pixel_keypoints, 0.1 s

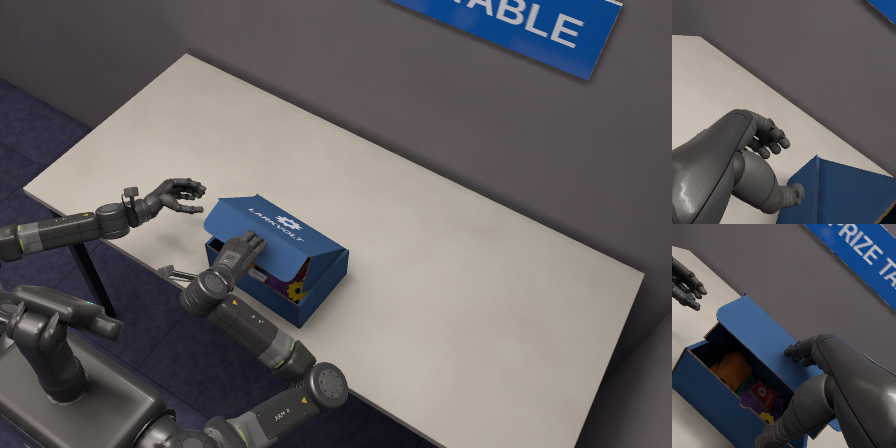R -218 88 1499, 9 27 96, 34 -92 22, 96, tips 15 -12 123, 21 106 124, 4 106 126, -13 107 122, -28 105 102. L -348 -63 1687, 93 18 32, 4 81 -59, 47, tips 15 -16 125, 21 -77 126, 4 -78 125, -13 -78 121, -28 -80 109. Base. Camera 2297, 4 -59 -81

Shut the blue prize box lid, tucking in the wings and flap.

R391539501395590501413523500t500501500i500501500m500499500r500500500l500500500 L326430518369468512374435514t500501500i500498500m500500500r500499500l500500500 B500500500
